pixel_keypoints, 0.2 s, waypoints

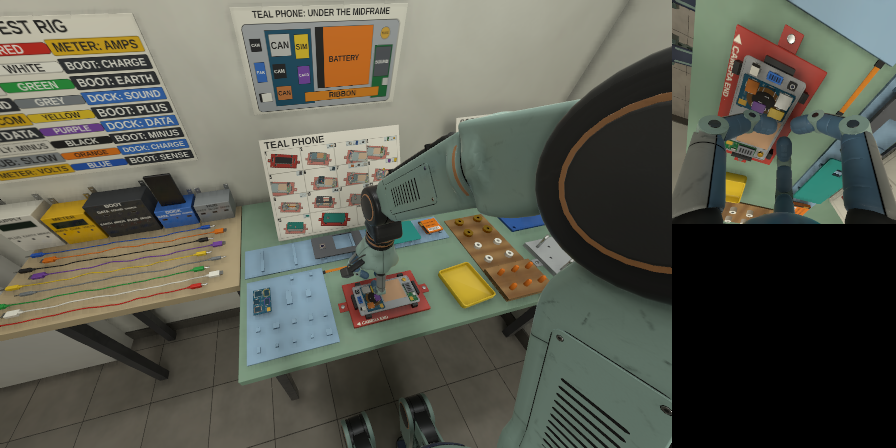R 91 139 623, 0 70 71, -16 -70 69, 18, tips 0 -17 133, 15 8 133, -15 9 133. Base. Head -14 46. Camera 1396, 0 -70 -72

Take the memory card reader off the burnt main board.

R546553470543604478538588470i500500500m499500500
